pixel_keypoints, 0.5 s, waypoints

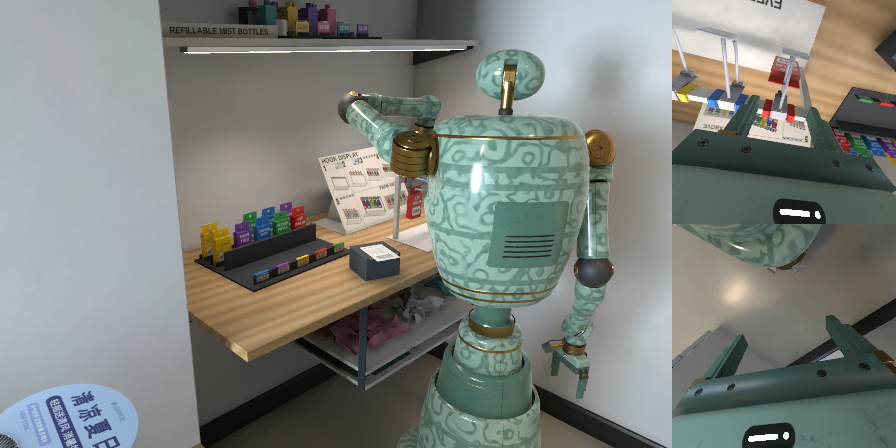R 738 509 1693, -1 94 33, -27 -32 91, 110. L 275 -194 1828, -13 88 45, -73 22 -65, 66. Base. Camera 1500, 1 -94 -33

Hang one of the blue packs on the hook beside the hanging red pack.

L558350491544403490560398491 B500500500
